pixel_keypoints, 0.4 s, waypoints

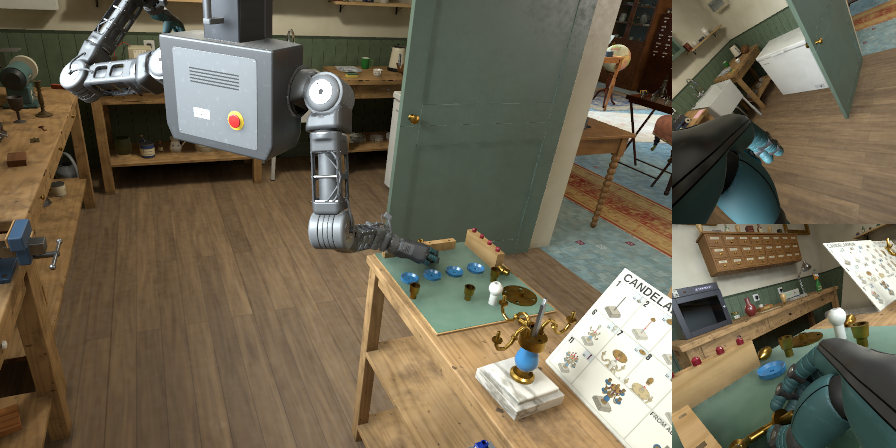R 313 107 1647, 62 33 71, 69 18 -70, 14, tips 15 31 124, 24 58 125, 6 61 125, -10 41 59. L -559 -607 1732, -6 89 46, -44 39 -81, 96, tips 15 12 123, 21 -106 124, 4 -106 125, -13 -107 122. Base. Camera 861, 6 -89 -46

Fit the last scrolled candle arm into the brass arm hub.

R576524496591540493596543499t501512496i499496499m500493497r500501498 L336182500 B500500500
